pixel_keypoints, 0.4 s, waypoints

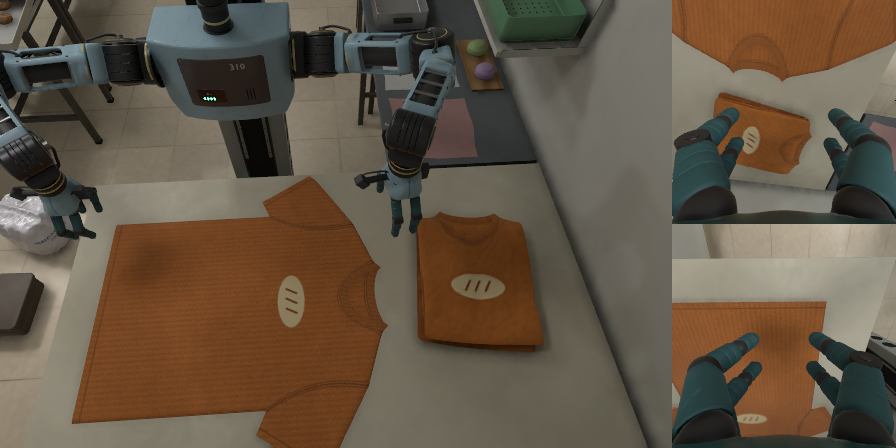R -557 -6 969, 0 51 86, -6 -86 51, 51, tips 19 -34 131, 19 34 131, -19 34 131, -19 -34 131. L 124 -35 896, 1 51 86, -22 -84 50, 93, tips 19 54 131, 19 -55 131, -19 -55 131, -19 55 131. Base. Camera 1023, 0 -51 -86

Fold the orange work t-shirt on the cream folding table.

R228459525253521525260485519t500501500i500497500m500497500r500503500 L553432548542461533552505554t500481500i500518500m500518500r500482500 B500500500
